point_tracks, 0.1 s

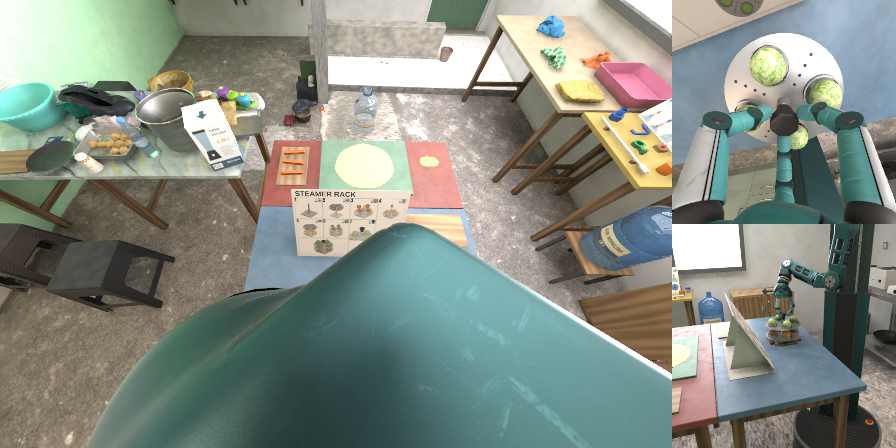R 166 187 768, 0 47 88, 68 65 -35, 35, tips 0 -25 152, 23 13 151, -23 13 152. Base. Head -52 62. Camera 914, 0 -47 -88
0: (392.3, 268.1, 0.662)
1: (378.4, 272.6, 0.777)
2: (390.8, 284.7, 0.758)
3: (0.000, -0.025, 0.152)
4: (0.023, 0.013, 0.151)
5: (-0.023, 0.013, 0.152)
base: (0.000, 0.000, 0.000)
head: (-0.908, 1.081)

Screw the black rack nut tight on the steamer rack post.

0: (392.3, 268.0, 0.662)
1: (378.7, 273.4, 0.776)
2: (390.4, 283.8, 0.760)
3: (0.000, -0.022, 0.153)
4: (0.021, 0.012, 0.153)
5: (-0.020, 0.011, 0.152)
head: (-0.906, 1.081)
